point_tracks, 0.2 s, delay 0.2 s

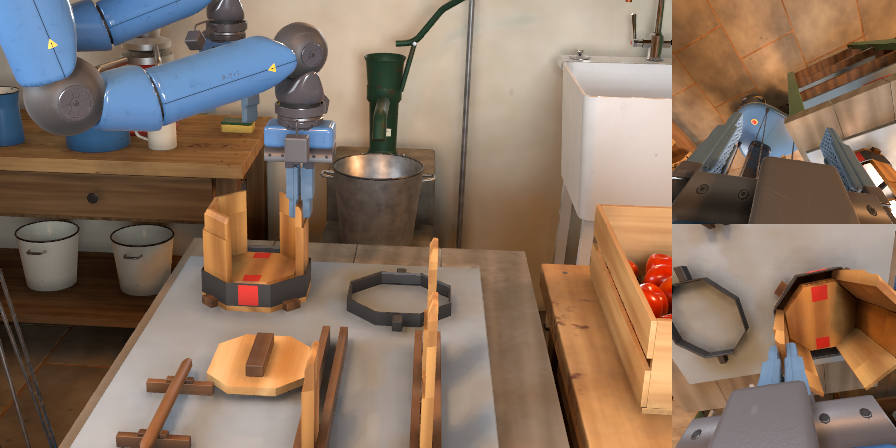R -50 -24 1434, -1 94 35, -100 -4 9, 8. L -186 -198 1742, -1 94 33, 75 23 -62, 94. Base. Camera 603, 1 -94 -34
0: (299.3, 123.9, 1.392)
1: (309.6, 206.3, 1.432)
2: (290.1, 205.5, 1.435)
10: (226.0, 39.0, 1.701)
11: (250.8, 114.0, 1.706)
12: (205.3, 103.5, 1.777)
base: (0.000, 0.000, 0.000)

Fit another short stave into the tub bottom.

0: (299.1, 130.3, 1.395)
1: (306.7, 212.2, 1.436)
2: (292.8, 211.7, 1.438)
10: (225.9, 38.9, 1.701)
11: (250.7, 114.0, 1.706)
12: (205.2, 103.5, 1.777)
